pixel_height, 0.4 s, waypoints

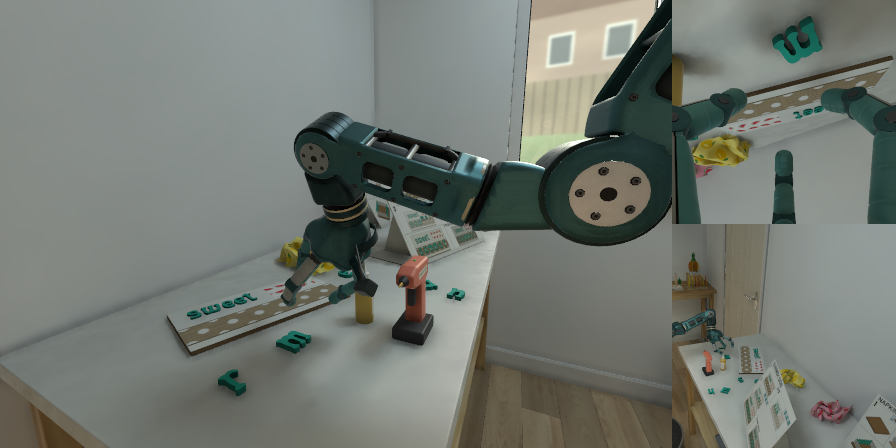R -48 194 493, -44 79 43, -88 -47 -5, 72, tips 0 -44 153, 38 22 152, -39 22 153. Base. Camera 287, -1 19 98, 100 3 0

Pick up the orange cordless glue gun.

R311240168497510508499t500500500i500500500m500500500 B500500500
